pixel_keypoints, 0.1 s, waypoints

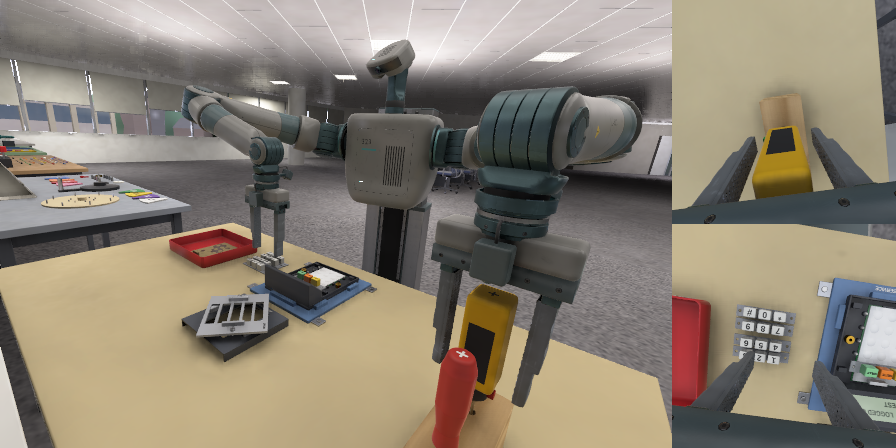R -189 64 857, -5 96 27, 77 21 -60, 82. L 162 164 353, -5 96 27, 73 22 -64, 77. Base. Camera 376, 5 -96 -27

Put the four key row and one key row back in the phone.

R423473527414528525436542528 L661570498688749501600684499 B500500500
